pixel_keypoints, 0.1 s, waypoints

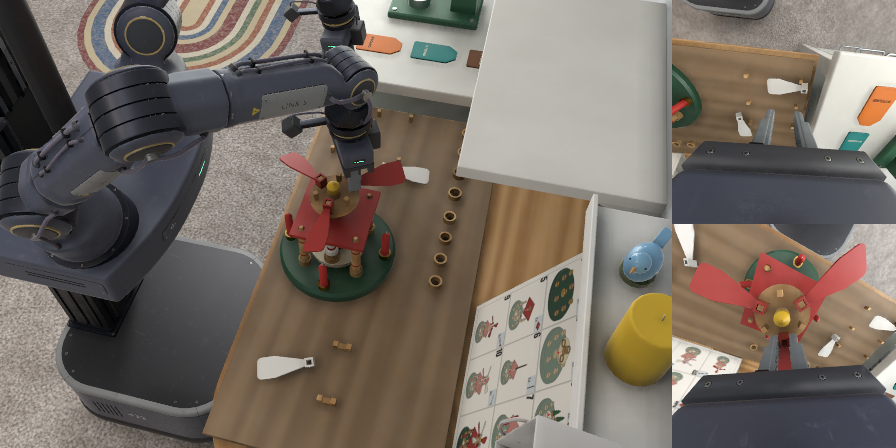R 27 -75 1156, 5 58 82, -24 -79 57, 14. L 25 -304 1397, 17 61 77, 25 -79 56, 27. Base. Camera 1106, -3 -59 -81

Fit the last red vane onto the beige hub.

R515363510519448510514427508 L502197500514260500509283500 B500499499
